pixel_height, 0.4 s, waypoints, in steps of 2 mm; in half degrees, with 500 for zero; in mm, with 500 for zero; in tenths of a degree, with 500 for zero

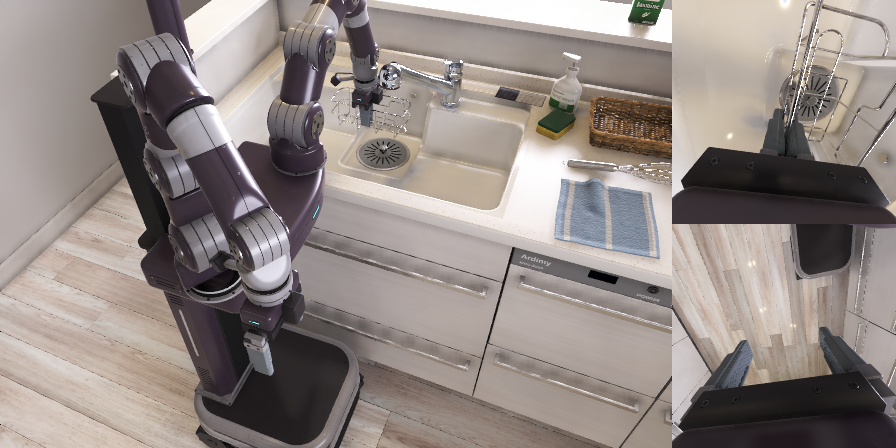R -117 729 485, 0 100 0, 38 0 93, 94. L 54 955 1395, 3 100 6, 42 -6 91, 7. Base. Camera 1781, -3 71 71, 100 4 0

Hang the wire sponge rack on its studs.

R278338526500500500500 L382105417497499502493 B500500500
